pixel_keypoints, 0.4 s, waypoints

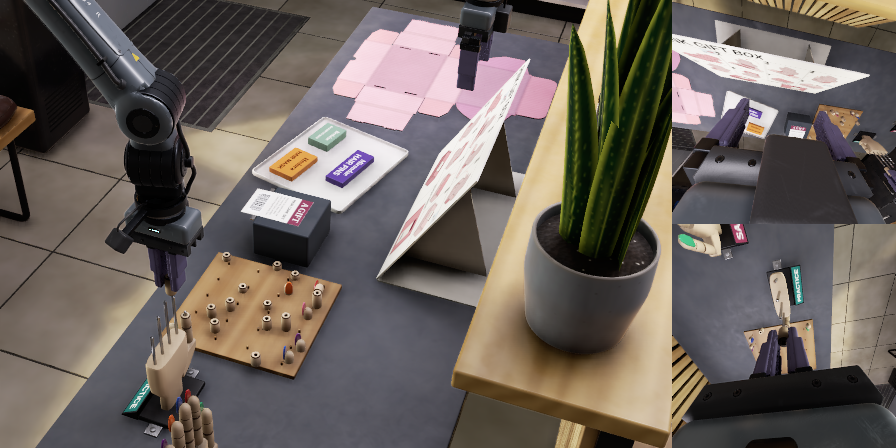R -238 77 1362, -3 77 64, -94 -24 25, 14. L 229 -260 1575, -3 77 63, -35 58 -73, 94. Base. Camera 1163, 3 -77 -63

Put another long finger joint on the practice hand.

R329509516342605516330600514 L645166500 B500500500
